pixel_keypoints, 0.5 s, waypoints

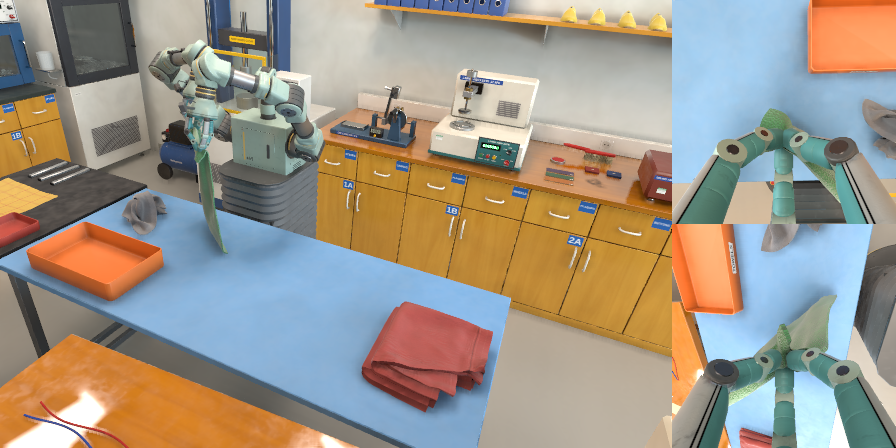R -498 -349 1626, -17 95 27, 80 -3 60, 4, tips 0 -10 147, 9 6 146, -8 5 147. L -429 -242 1446, -19 95 23, -98 -16 -13, 0, tips 0 5 146, 4 -3 146, -12 -7 146. Base. Camera 940, 5 -87 -50

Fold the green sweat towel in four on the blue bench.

R359295504347344502366348509t500534475i463478463m537477461 L354323505337376502355383498t500470476i465521462m537522465 B500500500
